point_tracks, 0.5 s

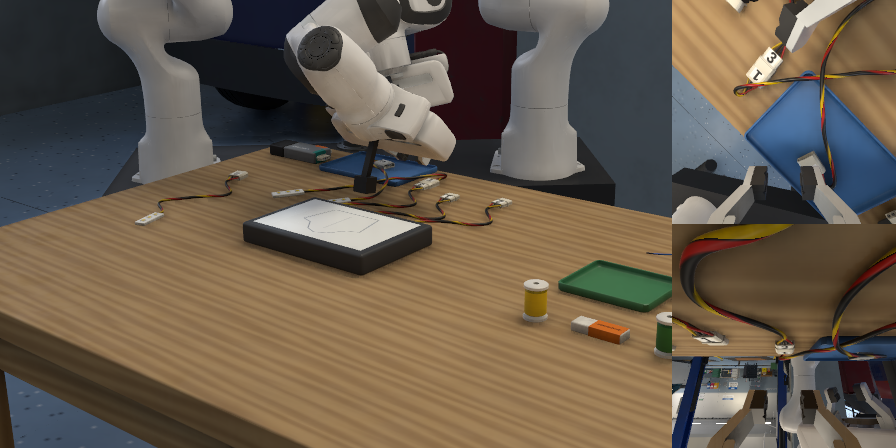R 117 -107 1736, 50 48 73, -75 -19 64, 28. L 104 -147 1850, 22 97 12, -98 22 2, 27. Camera 520, -3 -95 -32
0: (374.0, 111.5, 1.649)
1: (422.6, 156.4, 1.721)
2: (398.3, 151.6, 1.751)
10: (382.5, 62.5, 1.836)
11: (384.0, 137.3, 1.850)
12: (412.0, 131.0, 1.849)

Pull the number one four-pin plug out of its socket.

0: (374.1, 111.4, 1.649)
1: (422.7, 156.3, 1.721)
2: (398.4, 151.5, 1.751)
10: (428.1, 65.4, 1.798)
11: (412.2, 139.8, 1.822)
12: (439.4, 140.9, 1.800)
